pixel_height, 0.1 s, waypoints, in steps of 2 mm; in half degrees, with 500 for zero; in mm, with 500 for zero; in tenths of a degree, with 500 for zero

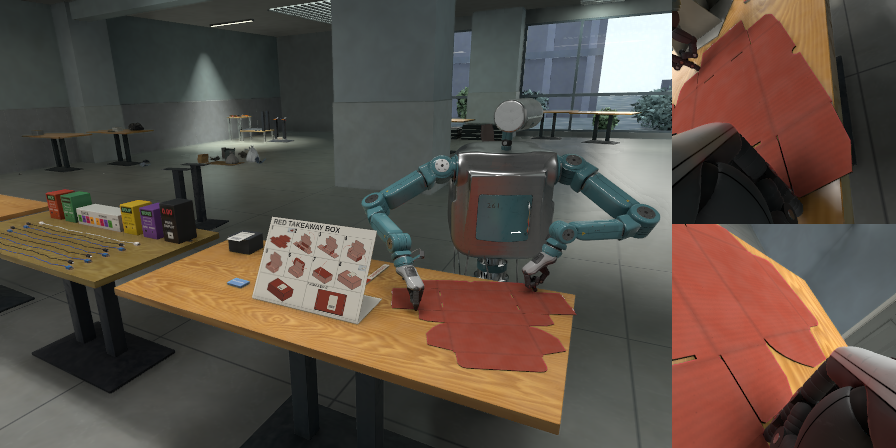R 240 689 1301, 1 100 -7, 22 -7 -97, 0, tips 21 44 80, 18 46 124, 6 44 75. L 683 687 1410, 19 98 3, 97 -20 11, 0, tips 21 -44 80, 17 -48 125, 6 -43 74. Base. Camera 1451, -1 29 96, 100 3 0

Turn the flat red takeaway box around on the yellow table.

R408300380498500499500t501502501i499501500m500500500 L540292382500495501500t500500500i499499500m500500501 B500500500
